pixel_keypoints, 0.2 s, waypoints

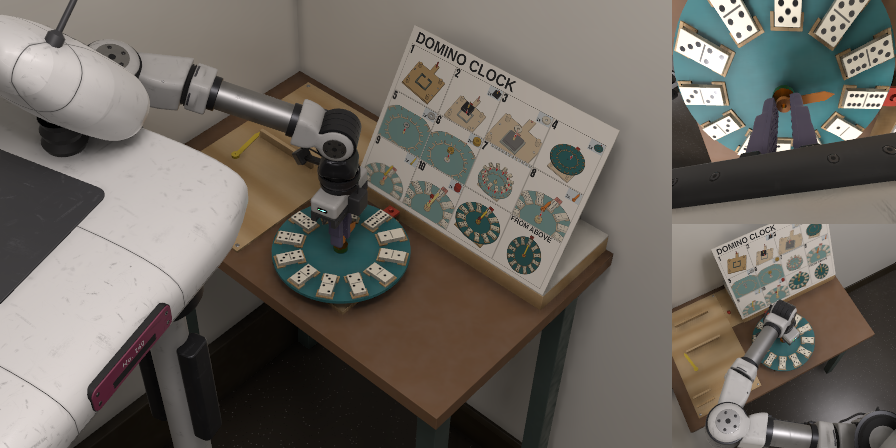R 8 19 1910, 2 71 70, 49 -62 61, 15. Base. Camera 1422, -2 -71 -70

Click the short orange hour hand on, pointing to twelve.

R502439501500522504507512498 B500500500
